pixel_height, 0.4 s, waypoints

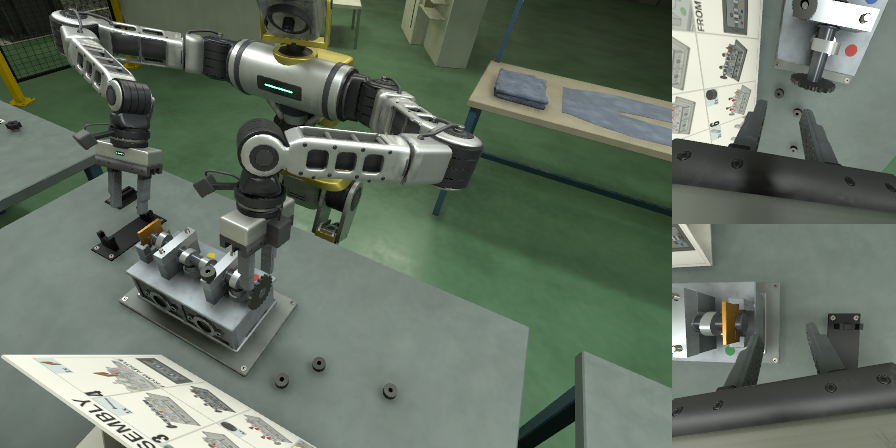R -378 497 556, -11 91 -41, -97 0 25, 49. L -85 447 359, -6 98 -18, 49 19 85, 39. Base. Camera 681, 6 68 73, 100 -9 0

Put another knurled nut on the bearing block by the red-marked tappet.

R128203184500500500500 L297294218488432525504 B500500500
